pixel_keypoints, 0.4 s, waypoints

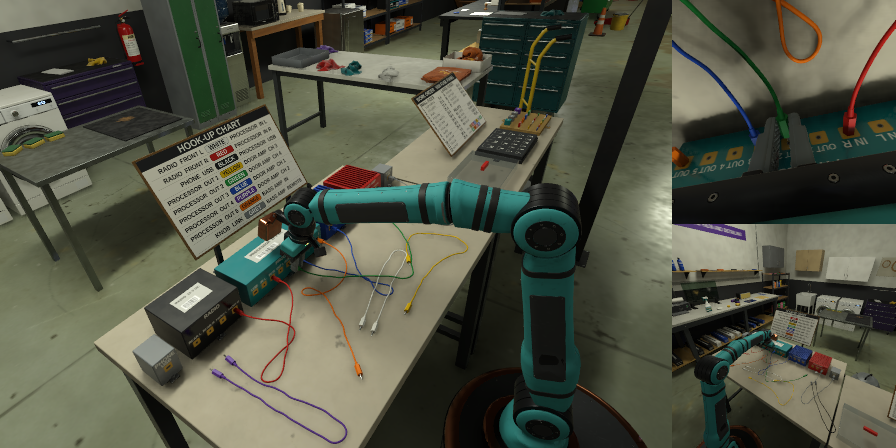R -115 121 1184, -14 73 67, -57 49 -66, 12. Base. Camera 815, -5 -82 -57

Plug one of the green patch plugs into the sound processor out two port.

R458513510457553506453559512 B500500500
